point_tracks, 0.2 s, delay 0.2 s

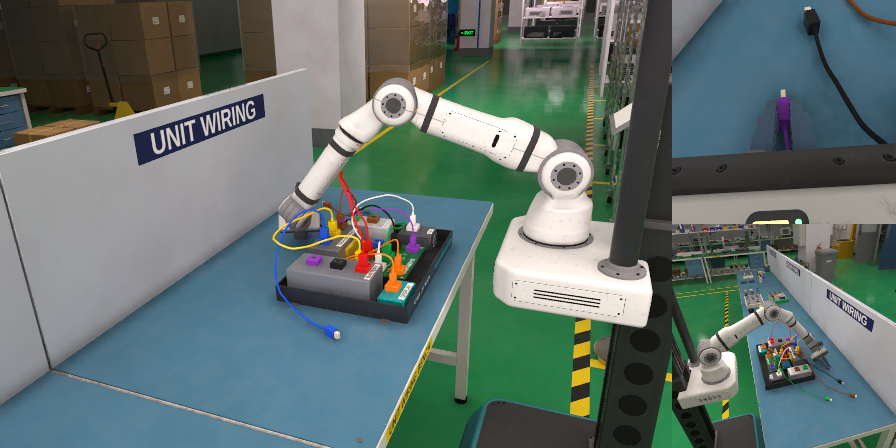R -99 18 1655, 1 23 97, 100 -4 0, 11. Base. Camera 636, -4 -93 -37
0: (298.0, 219.5, 1.538)
1: (295.9, 229.4, 1.655)
2: (306.5, 228.9, 1.655)
base: (0.000, 0.000, 0.000)

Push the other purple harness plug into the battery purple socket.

0: (298.8, 182.1, 1.496)
1: (298.6, 202.4, 1.605)
2: (305.7, 202.1, 1.605)
